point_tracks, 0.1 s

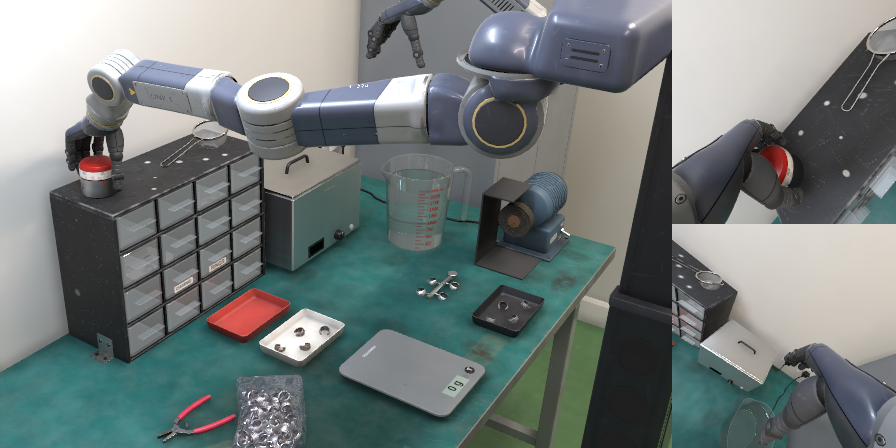R 122 -343 1697, -2 89 45, -83 -27 49, 96, tips 15 -12 123, 21 106 124, 4 106 125, -13 107 122, -28 104 102. L -399 -85 1434, -3 89 45, 63 37 -68, 67, tips 15 -6 125, 21 -87 125, 4 -87 125, -13 -88 122, -28 -90 109. Camera 909, 3 -89 -45
0: (397.8, -3.0, 1.643)
1: (419.2, 61.2, 1.668)
2: (370.4, 51.6, 1.725)
3: (0.015, -0.012, 0.123)
4: (0.021, 0.106, 0.124)
5: (0.004, 0.106, 0.125)
6: (-0.013, 0.107, 0.122)
7: (-0.028, 0.104, 0.102)
10: (98.6, 108.3, 1.380)
11: (116.6, 182.6, 1.405)
12: (94.7, 166.1, 1.464)
13: (0.015, -0.006, 0.125)
14: (0.021, -0.087, 0.125)
15: (0.004, -0.087, 0.125)
16: (-0.013, -0.088, 0.122)
17: (-0.028, -0.090, 0.109)

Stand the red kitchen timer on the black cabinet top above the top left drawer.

10: (99.0, 106.8, 1.379)
11: (118.2, 182.0, 1.401)
12: (93.9, 163.9, 1.466)
13: (0.015, -0.002, 0.125)
14: (0.021, -0.093, 0.125)
15: (0.004, -0.093, 0.125)
16: (-0.013, -0.093, 0.122)
17: (-0.028, -0.094, 0.107)
